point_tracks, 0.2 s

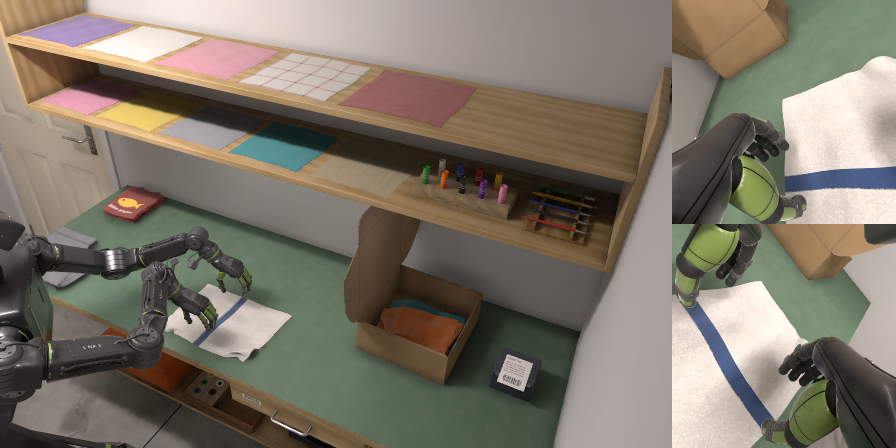R -431 308 1820, 2 83 56, 100 4 -9, 55, tips 15 12 124, 21 82 125, 4 82 125, -13 82 122, -28 85 110. L -345 225 1933, 2 82 57, -99 -8 14, 56, tips 15 -12 124, 21 -82 126, 4 -83 126, -13 -83 121, -28 -85 109. Base. Camera 1384, 0 -82 -58
0: (193.9, 291.2, 1.753)
1: (188.2, 319.2, 1.823)
2: (211.2, 320.5, 1.817)
3: (0.015, 0.012, 0.124)
4: (0.021, 0.082, 0.125)
5: (0.004, 0.082, 0.125)
6: (-0.013, 0.082, 0.122)
7: (-0.028, 0.085, 0.110)
10: (228.5, 261.6, 1.866)
11: (222.1, 288.5, 1.939)
12: (243.6, 290.6, 1.928)
13: (0.015, -0.012, 0.124)
14: (0.021, -0.082, 0.126)
15: (0.004, -0.083, 0.126)
16: (-0.013, -0.083, 0.121)
17: (-0.028, -0.085, 0.109)
base: (0.000, 0.000, 0.000)

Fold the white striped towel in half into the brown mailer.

0: (198.2, 297.5, 1.773)
1: (192.3, 324.8, 1.844)
2: (215.1, 326.2, 1.837)
6: (-0.013, 0.083, 0.122)
10: (230.6, 269.9, 1.879)
11: (224.2, 296.3, 1.953)
12: (245.7, 298.4, 1.942)
14: (0.021, -0.083, 0.126)
